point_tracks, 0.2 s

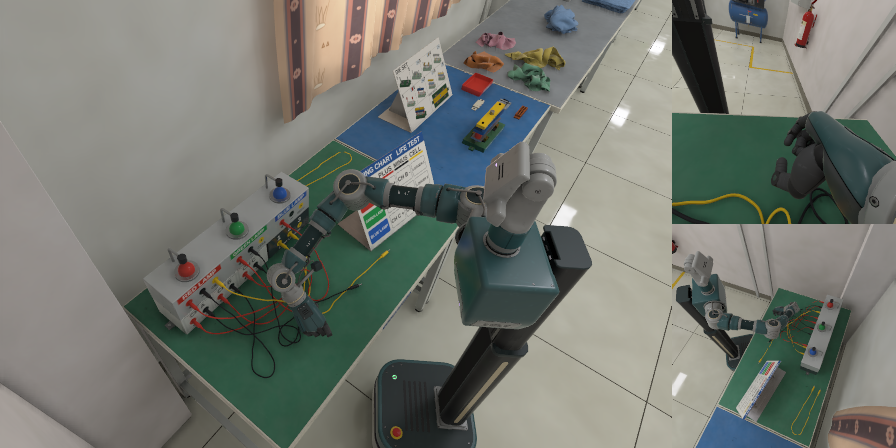R -33 306 1308, 31 48 82, 47 67 -58, 10, tips 18 29 106, 17 66 108, 7 43 74, -10 41 66, -21 39 60. Base. Camera 1249, 5 -65 -76
0: (310.0, 311.3, 1.210)
1: (322.0, 319.9, 1.317)
2: (326.5, 327.8, 1.300)
3: (0.018, 0.029, 0.106)
4: (0.017, 0.066, 0.108)
5: (0.007, 0.043, 0.074)
6: (-0.010, 0.041, 0.066)
7: (-0.021, 0.039, 0.060)
base: (0.000, 0.000, 0.000)

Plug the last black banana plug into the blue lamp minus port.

0: (309.9, 311.4, 1.210)
1: (322.0, 319.9, 1.317)
2: (326.5, 327.9, 1.299)
7: (-0.021, 0.040, 0.060)
base: (-0.018, -0.050, 0.002)
